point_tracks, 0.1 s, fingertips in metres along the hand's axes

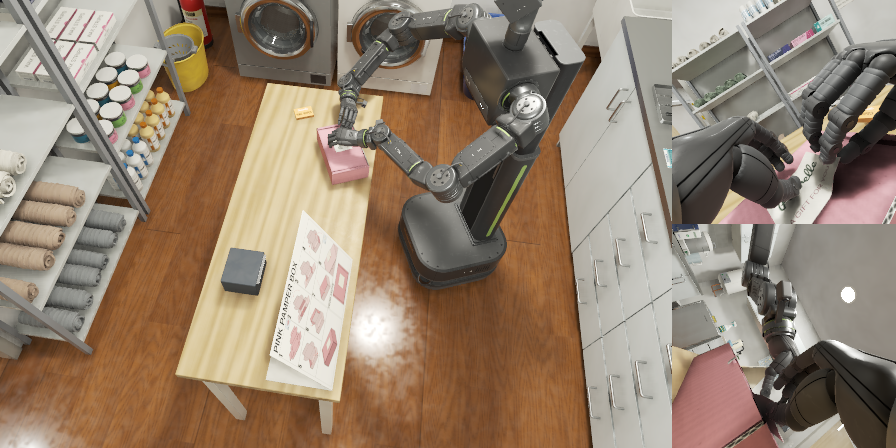R 37 -343 1796, -30 96 2, 28 10 -95, 14, tips 13 26 104, 18 53 105, 3 53 105, -11 54 102, -24 55 92. L 3 -297 1779, -42 20 89, 87 35 34, 15, tips 13 -27 103, 17 -56 106, 3 -55 105, -11 -56 103, -23 -58 92. Base. Camera 1448, 1 -52 -86
0: (355.1, 96.5, 1.794)
1: (343.9, 128.6, 1.812)
2: (346.7, 127.9, 1.779)
3 thumb: (0.013, 0.026, 0.104)
4 index: (0.018, 0.053, 0.105)
5 middle: (0.003, 0.053, 0.105)
6 ring: (-0.011, 0.054, 0.102)
7 little: (-0.024, 0.055, 0.092)
10: (350.8, 127.7, 1.672)
11: (340.1, 142.1, 1.784)
12: (331.5, 138.0, 1.773)
13 thumb: (0.013, -0.027, 0.103)
14 index: (0.017, -0.056, 0.106)
15 middle: (0.003, -0.055, 0.105)
16 ring: (-0.011, -0.056, 0.103)
17 little: (-0.023, -0.058, 0.092)
base: (0.000, 0.000, 0.000)

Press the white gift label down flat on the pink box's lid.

0: (355.0, 96.5, 1.794)
1: (343.7, 128.7, 1.813)
2: (346.6, 128.0, 1.779)
4 index: (0.017, 0.052, 0.105)
7 little: (-0.023, 0.056, 0.092)
10: (350.6, 129.2, 1.678)
11: (343.2, 144.9, 1.794)
12: (328.2, 138.0, 1.774)
13 thumb: (0.008, -0.001, 0.105)
14 index: (0.017, -0.055, 0.106)
15 middle: (0.003, -0.056, 0.106)
